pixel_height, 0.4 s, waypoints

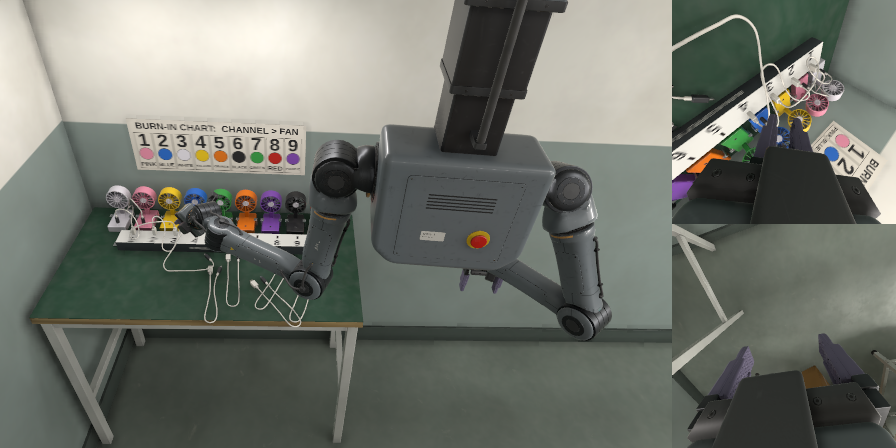R 527 1072 1035, 0 100 0, 100 0 -4, 94. L -426 980 1160, -55 64 54, -64 -74 22, 21. Base. Camera 1133, 4 63 77, 100 -7 0

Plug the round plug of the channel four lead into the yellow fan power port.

R477286061 L187227144539475478500 B500500500
